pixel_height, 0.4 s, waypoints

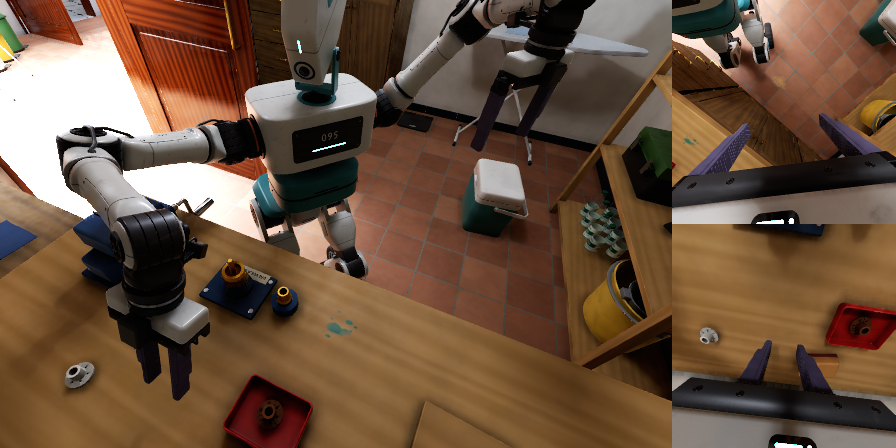R -240 526 151, -14 94 -32, 91 0 -41, 46. L 368 340 589, 0 100 0, 88 0 47, 128. Base. Camera 606, 3 73 68, 100 -4 0

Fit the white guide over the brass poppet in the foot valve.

R076359075508500497500 L500135266500500500500 B500500500
